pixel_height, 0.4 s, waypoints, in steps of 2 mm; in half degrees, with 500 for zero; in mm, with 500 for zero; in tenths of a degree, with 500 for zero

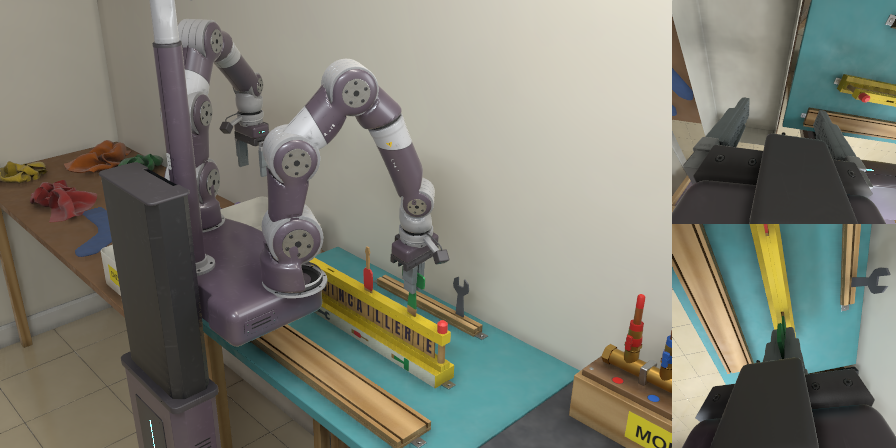R 146 809 1414, -1 99 17, 76 -10 64, 7. L -238 710 1895, 0 100 0, 64 0 -77, 94. Base. Camera 1860, -1 42 91, 100 2 0

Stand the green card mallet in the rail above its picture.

R409286523500500500493 L253165575500500500500 B500500500
